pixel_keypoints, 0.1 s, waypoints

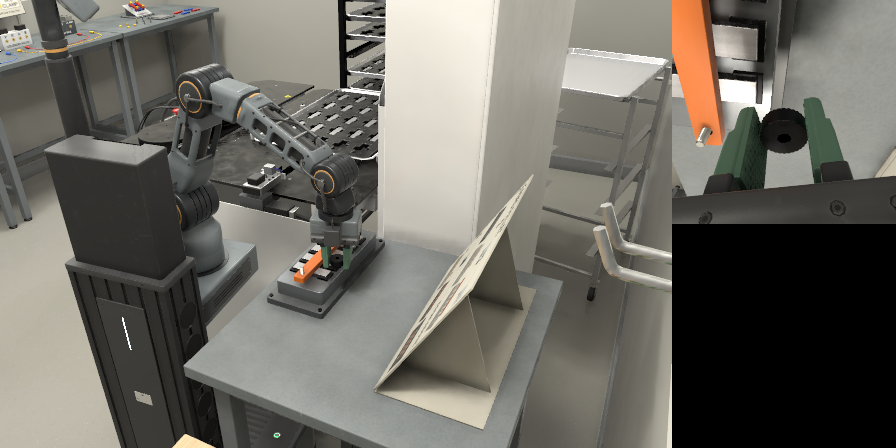R 3 72 1216, 3 87 49, 98 7 -18, 31. Base. Camera 1660, -3 -87 -49

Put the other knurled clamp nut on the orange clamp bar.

R476458492469540484487535500 B501500500
